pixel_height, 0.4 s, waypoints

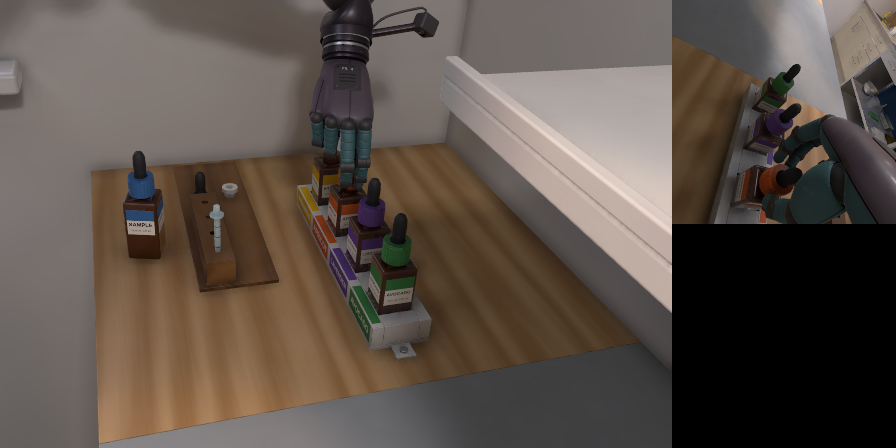R 47 412 788, 0 100 0, 1 0 -100, 34, tips 16 21 125, 24 70 125, 6 70 125, -10 43 56, -22 42 51. Base. Camera 534, 4 53 85, 100 -7 0

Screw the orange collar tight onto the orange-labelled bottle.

R349169121500403501505t499498500i500503500m500503500r500498507l501498506 B500500500
